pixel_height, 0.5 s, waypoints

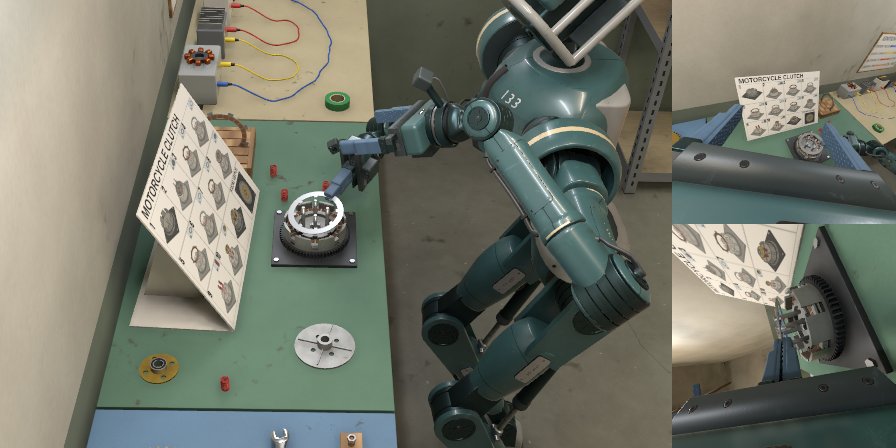R 24 1150 1501, -53 22 -82, 13 98 18, 1. L 71 820 1236, -83 38 42, 48 8 87, 110. Base. Camera 1236, 2 63 77, 100 -3 0

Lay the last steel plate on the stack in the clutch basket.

R329198070500500500499 B500500500
